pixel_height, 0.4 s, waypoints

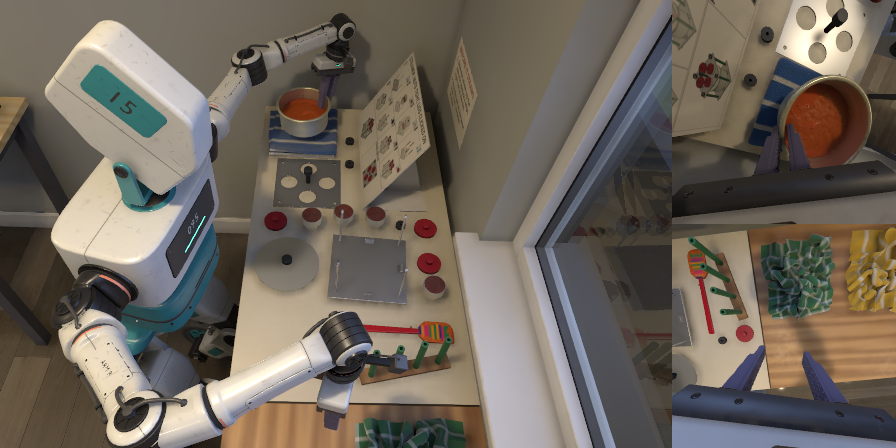R 46 935 330, 0 100 0, -25 0 -97, 68. L 12 1066 1340, -18 98 -11, -85 -21 -48, 13. Base. Camera 1172, 4 78 62, 100 -5 0

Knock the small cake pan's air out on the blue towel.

R336402237 L323102107500500501533 B500500500
